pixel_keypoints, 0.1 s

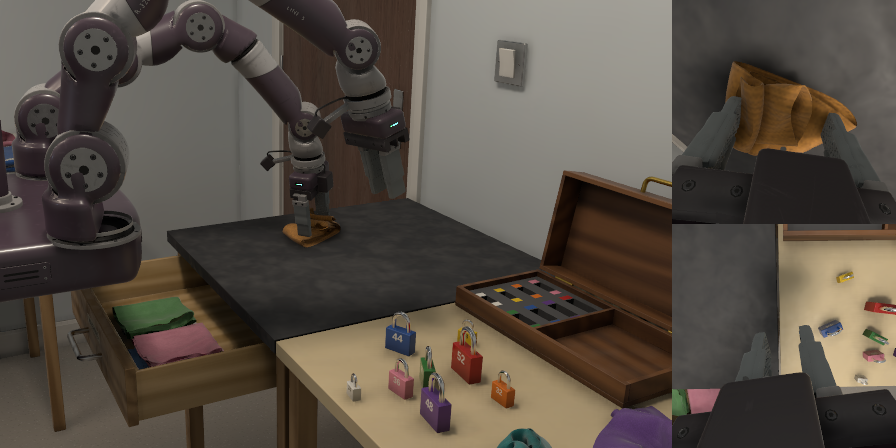R 79 -59 1191, 23 88 42, 61 21 -76, 30. L -47 -8 1629, 7 87 48, -40 46 -79, 80. Base. Camera 1363, 2 -95 -31

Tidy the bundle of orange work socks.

R534334500 L471418499467511502486480497
